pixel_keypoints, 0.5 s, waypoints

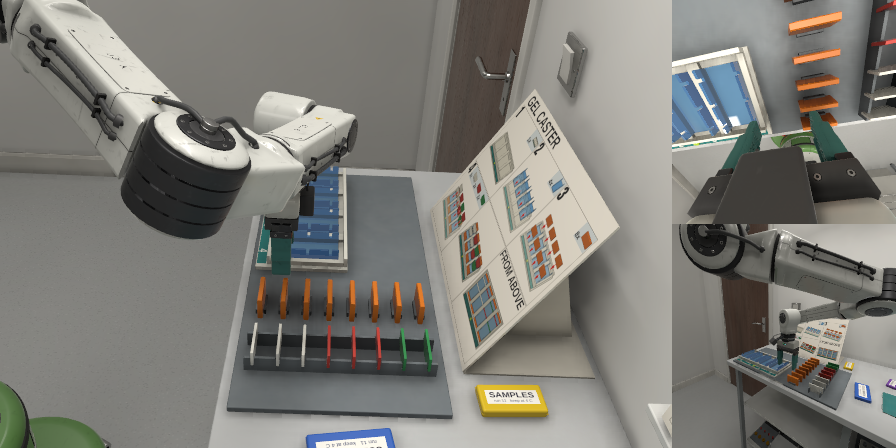R -83 43 1042, -5 82 57, 0 57 -82, 70. Base. Camera 707, 5 -82 -57

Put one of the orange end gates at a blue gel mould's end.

R424481457428552461422609459 B500500500
